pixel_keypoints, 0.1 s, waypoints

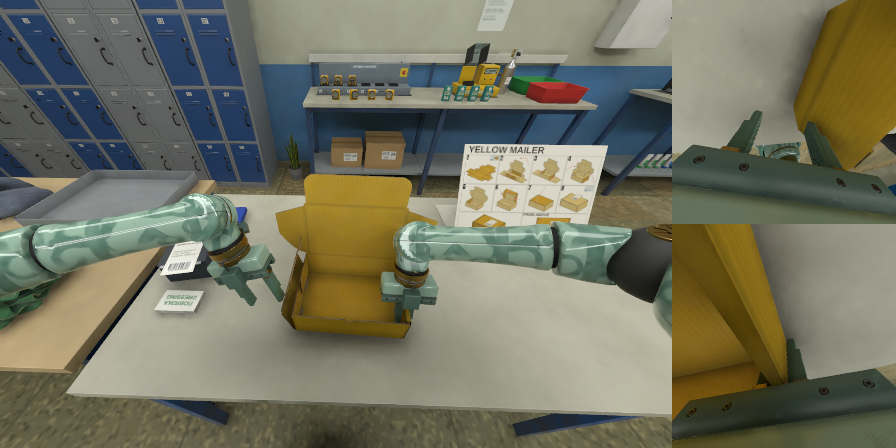R 154 226 524, -1 92 40, 100 4 -7, 9. L -154 157 484, 31 81 50, 95 -21 -24, 60. Base. Head 5 43. Camera 1322, 0 -74 -68

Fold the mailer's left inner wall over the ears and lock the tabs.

R571580516560644504570645504 L436539503471605499433609486 B500500500 E498501
